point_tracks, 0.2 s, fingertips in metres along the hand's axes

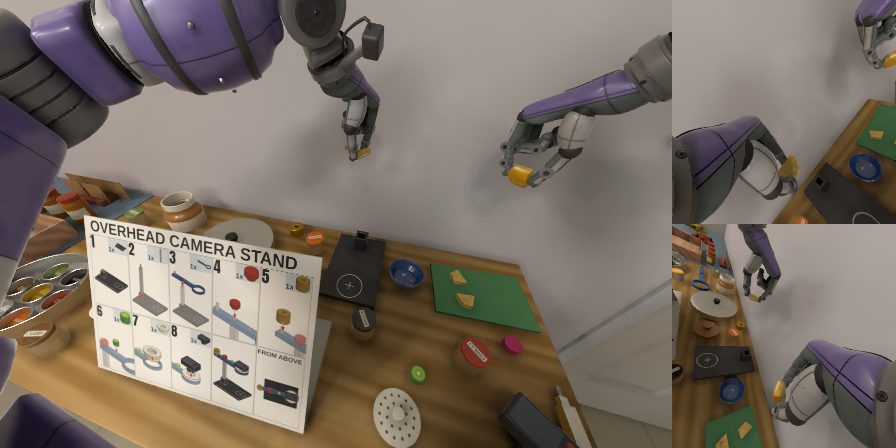R 289 -80 349, 0 77 64, -50 -56 66, 12, tips 15 27 124, 15 65 125, 6 44 66, -10 41 59. L 42 -139 419, 0 76 64, -57 53 -63, 9, tips 16 -29 124, 15 -63 126, 6 -44 67, -10 -41 60. Base. Head 20 40. Camera 1299, 0 -77 -64
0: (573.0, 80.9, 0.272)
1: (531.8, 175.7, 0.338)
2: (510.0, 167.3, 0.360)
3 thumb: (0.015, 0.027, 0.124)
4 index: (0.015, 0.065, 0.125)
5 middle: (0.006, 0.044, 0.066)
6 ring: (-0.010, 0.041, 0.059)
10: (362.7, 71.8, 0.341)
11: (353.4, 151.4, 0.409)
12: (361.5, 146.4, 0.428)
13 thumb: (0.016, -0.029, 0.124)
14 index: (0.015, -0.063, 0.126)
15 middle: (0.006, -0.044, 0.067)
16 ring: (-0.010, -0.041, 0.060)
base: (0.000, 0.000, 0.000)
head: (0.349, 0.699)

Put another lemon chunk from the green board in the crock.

0: (572.8, 80.6, 0.271)
1: (527.2, 173.8, 0.342)
2: (513.7, 168.7, 0.355)
3 thumb: (0.016, 0.032, 0.123)
4 index: (0.015, 0.060, 0.124)
10: (362.7, 71.7, 0.341)
11: (354.6, 150.6, 0.412)
12: (360.1, 147.1, 0.425)
13 thumb: (0.015, -0.034, 0.123)
14 index: (0.016, -0.057, 0.125)
15 middle: (0.006, -0.044, 0.068)
base: (-0.002, 0.032, 0.024)
